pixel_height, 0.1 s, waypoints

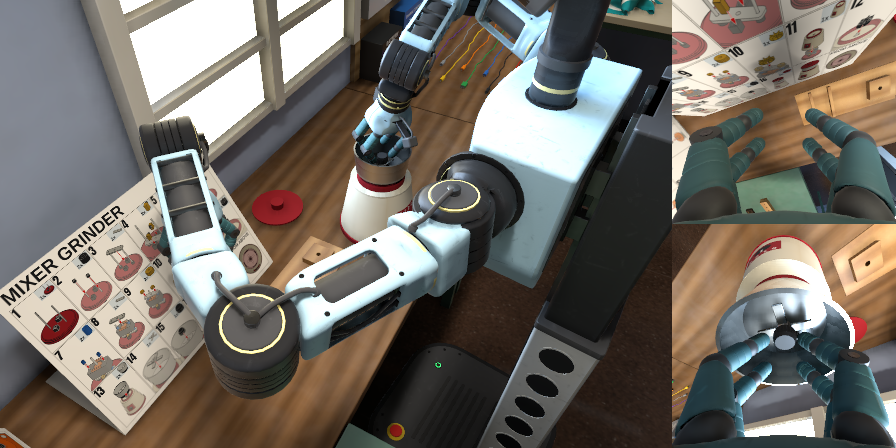R 85 614 836, -12 96 26, -91 0 -42, 28, tips 18 -22 131, 19 22 131, -19 22 131, -19 -22 131. L -217 614 545, 1 100 0, 76 0 65, 43, tips 19 30 131, 19 -30 131, -19 -29 131, -19 30 131. Base. Camera 815, 0 70 71, 100 0 0

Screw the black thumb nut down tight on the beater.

R376148201501471500501t500500500i500500500m500500500r500500500 L203255201500501501501t500500500i500500500m500501500r500499500 B500501500
